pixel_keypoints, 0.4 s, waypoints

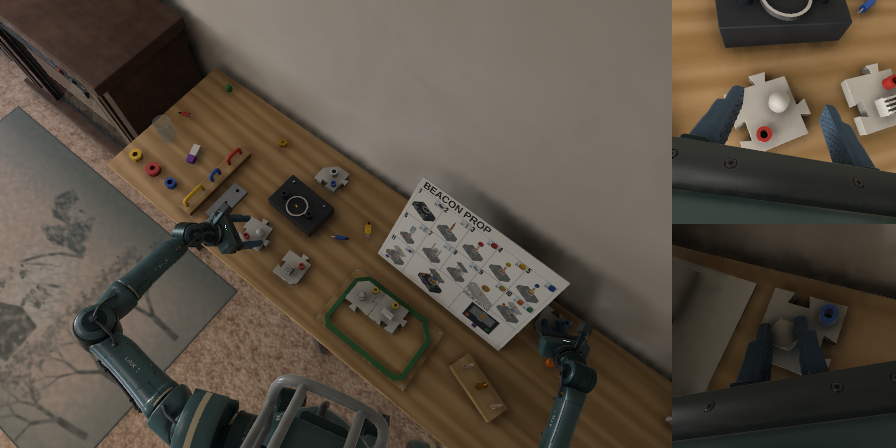R 577 271 1281, 12 -37 92, 99 14 -7, 23. L -240 20 1362, 63 -3 77, 47 81 -35, 76. Base. Camera 1324, -1 -39 -92

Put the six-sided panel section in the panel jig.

R734693465712649468721651470 B500500500
